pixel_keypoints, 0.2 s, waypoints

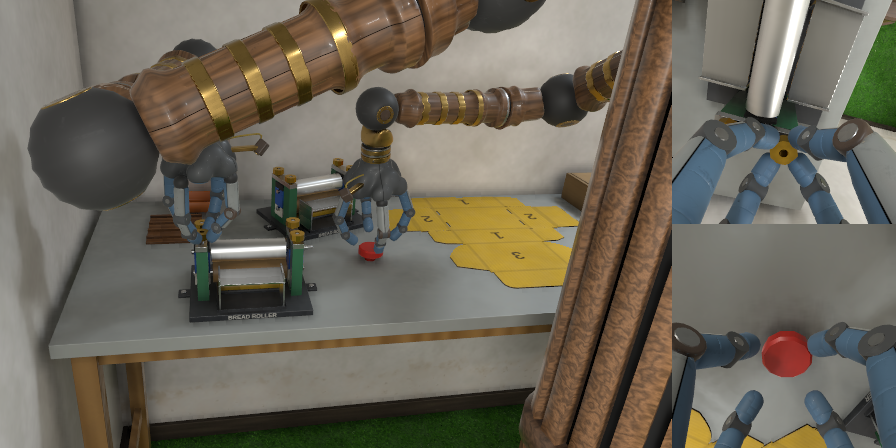R 81 24 1249, 1 86 50, -19 -49 85, 68, tips 0 -43 179, 44 0 179, 0 44 179, -44 0 179. L -235 11 1016, -7 91 42, 95 19 -26, 19, tips 0 19 179, 20 0 178, 0 -19 179, -19 0 178. Base. Camera 594, 6 -91 -41

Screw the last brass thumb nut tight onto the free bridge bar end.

R538441500541532498532499502t500500500i500500500m500500500r500500500 L364414502372513504360509500t500483490i477503486m502526484r523498486 B500500500
